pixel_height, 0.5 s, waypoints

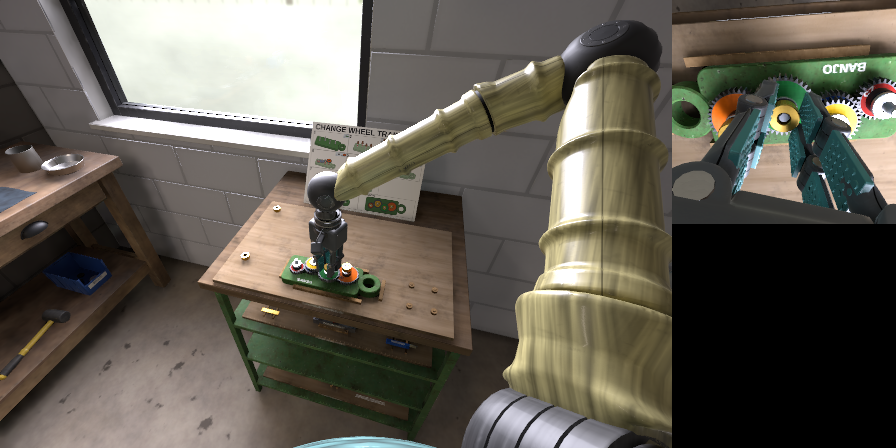R -19 588 537, 0 100 0, -81 0 59, 22. Base. Head -29 40. Camera 675, 0 64 77, 100 0 0

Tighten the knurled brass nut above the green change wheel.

R328264088500620500478 B500500500 E500500
